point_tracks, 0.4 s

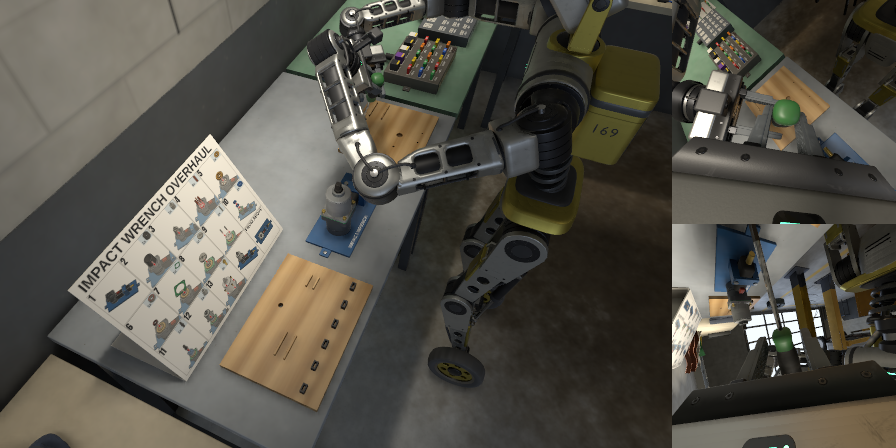R 90 -328 1136, 24 95 -20, 96 -21 16, 45. L 91 -338 1076, 53 5 84, 25 95 -21, 31. Base. Camera 911, 0 -62 -79
0: (358.8, 51.6, 1.160)
1: (358.2, 95.3, 1.131)
2: (382.8, 91.1, 1.142)
10: (347.3, 64.2, 0.975)
11: (375.7, 91.2, 1.071)
12: (370.1, 72.3, 1.081)
base: (0.000, 0.000, 0.000)

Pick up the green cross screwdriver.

0: (359.1, 52.0, 1.160)
1: (358.5, 95.7, 1.131)
2: (383.1, 91.5, 1.142)
10: (347.3, 64.2, 0.974)
11: (374.0, 85.4, 1.074)
12: (371.8, 78.0, 1.078)
